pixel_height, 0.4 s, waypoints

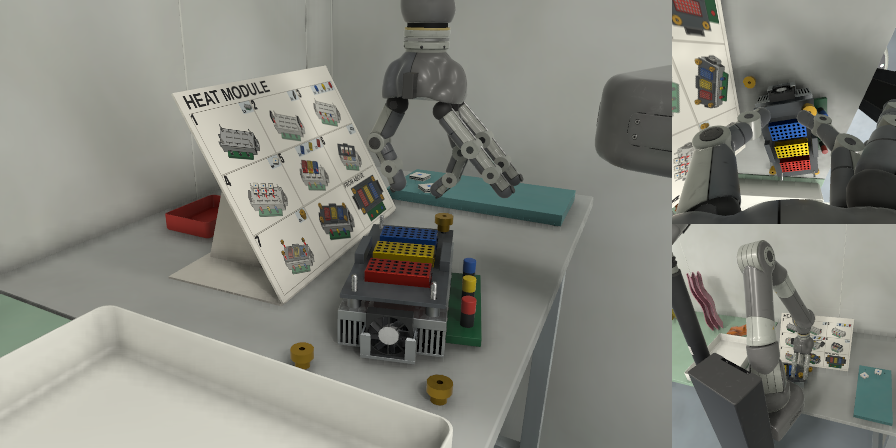R 117 224 773, -1 100 0, 89 0 -45, 36, tips 0 -31 176, 30 125 157, 0 29 178, -30 125 157. Base. Camera 361, 0 35 94, 100 0 0

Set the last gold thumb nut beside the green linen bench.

R443189130500568499499t500501500i500500500m500500500r500499500 B500500500
